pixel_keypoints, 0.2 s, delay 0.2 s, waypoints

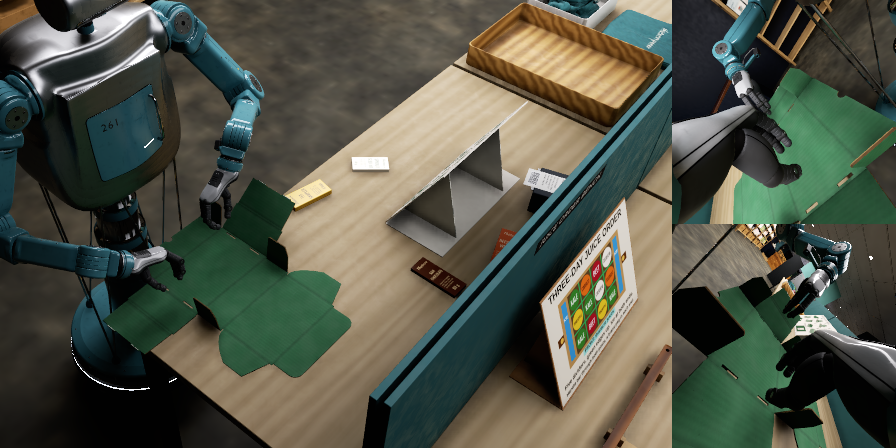R -405 137 1849, 36 66 66, 69 -67 29, 30, tips 15 24 125, 22 69 126, 4 69 125. L -297 -13 1957, 13 79 60, 63 -54 57, 30, tips 15 -25 124, 21 -69 125, 4 -69 125. Base. Camera 2300, 4 -70 -71

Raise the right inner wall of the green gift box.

R292551485315606488332580485t500500499i500500500m500500500 L377450494393498496379515492t500500500i500500500m500500500 B500501500
